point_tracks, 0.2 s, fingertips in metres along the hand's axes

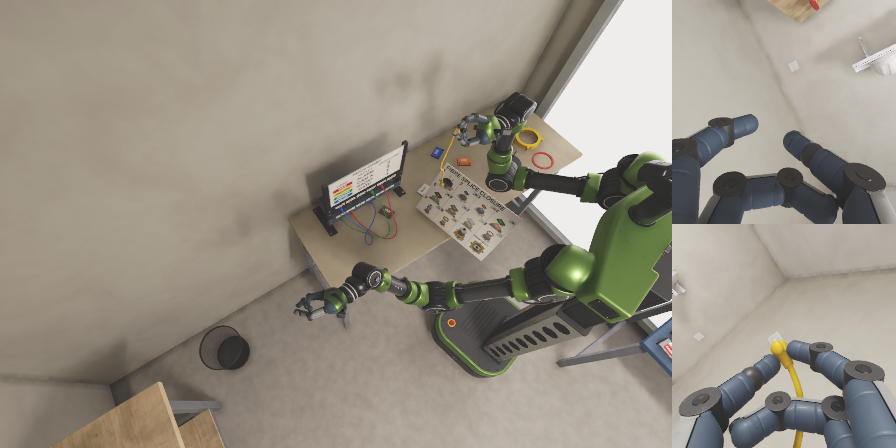R 365 -281 1074, -91 9 -40, 8 -91 -40, 0, tips 0 -12 146, 12 11 147, -12 -22 98. L -113 261 1105, -95 28 16, 2 53 -85, 0, tips 0 8 145, 12 -29 147, -12 22 97. Base. Camera 2552, -5 -44 -89
0: (487.9, 128.9, 1.122)
1: (457.2, 131.8, 1.078)
2: (458.7, 125.0, 1.070)
3 thumb: (0.000, -0.012, 0.146)
4 index: (0.012, 0.011, 0.147)
5 middle: (-0.012, -0.022, 0.098)
10: (335.1, 298.6, 1.086)
11: (297.7, 310.7, 1.096)
12: (298.2, 305.9, 1.113)
13 thumb: (0.000, 0.008, 0.145)
14 index: (0.012, -0.029, 0.147)
15 middle: (-0.012, 0.022, 0.097)
base: (0.000, 0.000, 0.000)

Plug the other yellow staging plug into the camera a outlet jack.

0: (485.9, 130.0, 1.122)
1: (455.0, 133.0, 1.078)
2: (456.5, 126.2, 1.070)
3 thumb: (0.000, 0.000, 0.142)
4 index: (0.012, -0.007, 0.139)
5 middle: (-0.012, -0.022, 0.097)
10: (333.3, 299.9, 1.088)
11: (296.0, 312.0, 1.099)
12: (296.6, 307.1, 1.116)
base: (0.004, 0.046, -0.002)
